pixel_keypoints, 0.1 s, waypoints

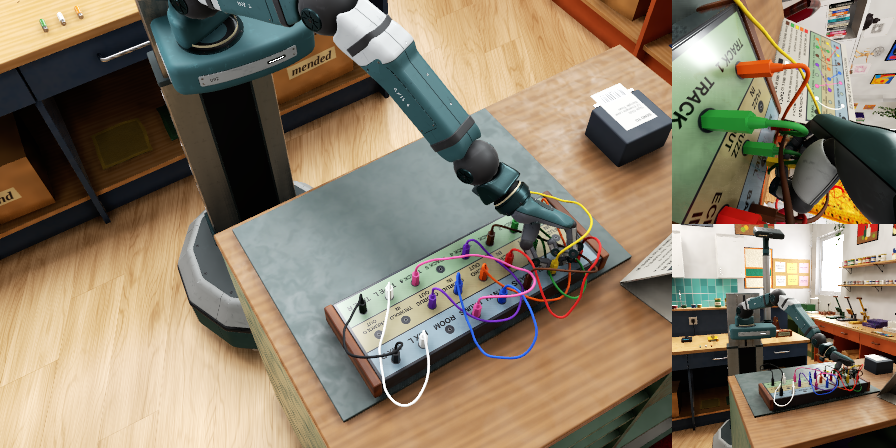R 382 78 1220, 16 97 18, 98 -14 -12, 3, tips 17 34 106, 19 58 107, 6 44 69. Base. Camera 1147, -7 -58 -81

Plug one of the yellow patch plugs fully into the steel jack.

R713462492710566491727562492t501497500i499505500m500499505 B500500500
